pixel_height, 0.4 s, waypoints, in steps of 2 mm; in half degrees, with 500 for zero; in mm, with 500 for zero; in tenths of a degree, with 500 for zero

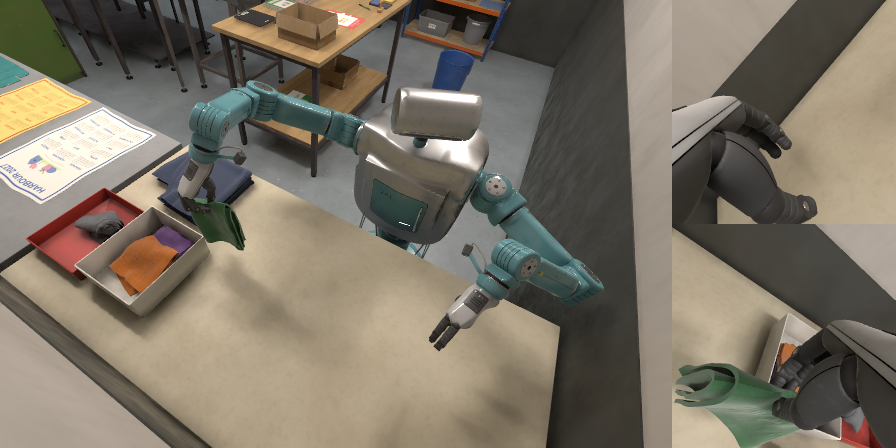R -282 632 534, 12 99 12, -71 17 -69, 5, tips 6 39 123, 21 56 124, 5 62 125. L 294 692 247, -15 98 -15, 69 21 69, 55, tips 15 -12 124, 21 -82 125, 5 -82 125. Base. Camera 1684, 6 79 61, 100 -7 0

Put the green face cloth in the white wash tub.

R206204526500503500495t511522492i500490496m499492496 L442330496500500500501t500500500i500500500m500500500 B500500500
